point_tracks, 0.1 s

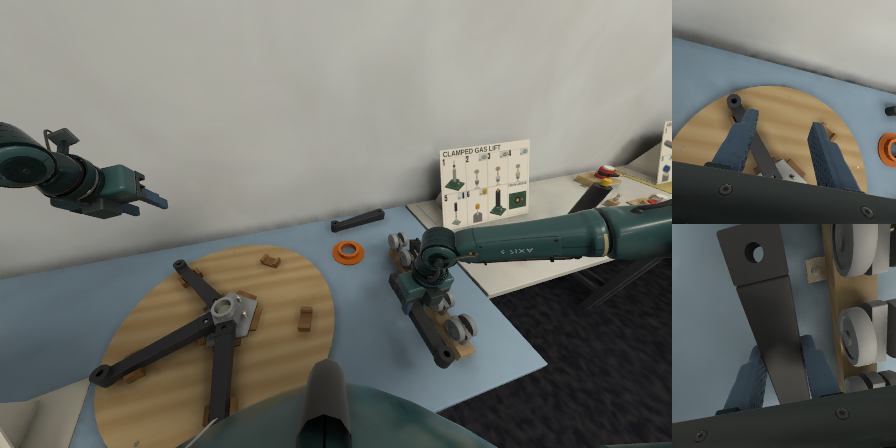R 190 202 549, 0 76 65, 96 -19 22, 32. L -396 -36 470, -2 22 98, 96 -26 7, 48. Base. Camera 580, 0 -77 -64
0: (425.4, 275.7, 0.471)
1: (403.2, 308.2, 0.543)
2: (421.9, 302.4, 0.555)
10: (84.7, 183.2, 0.352)
11: (162.8, 201.5, 0.472)
12: (129.4, 209.7, 0.467)
base: (0.000, 0.000, 0.000)

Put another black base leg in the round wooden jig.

0: (429.5, 278.0, 0.463)
1: (412.4, 309.4, 0.538)
2: (419.8, 307.0, 0.543)
10: (84.8, 183.4, 0.353)
11: (162.8, 201.7, 0.472)
12: (129.4, 209.9, 0.467)
